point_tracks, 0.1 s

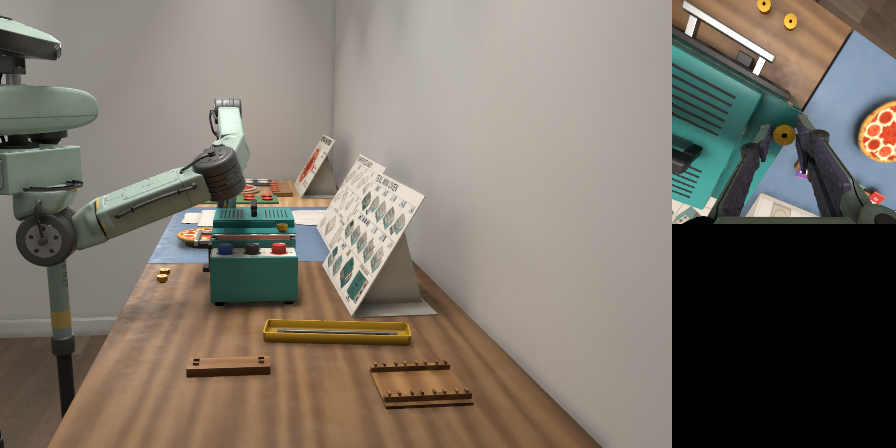R -288 -53 1733, -2 98 20, -60 -18 78, 30. Base. Camera 473, 2 -98 -20
0: (227.1, 158.5, 1.709)
1: (232.0, 204.7, 1.714)
2: (223.1, 201.8, 1.753)
base: (0.000, 0.000, 0.000)

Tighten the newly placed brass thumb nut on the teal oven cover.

0: (227.1, 158.5, 1.709)
1: (233.3, 204.1, 1.722)
2: (222.3, 202.3, 1.745)
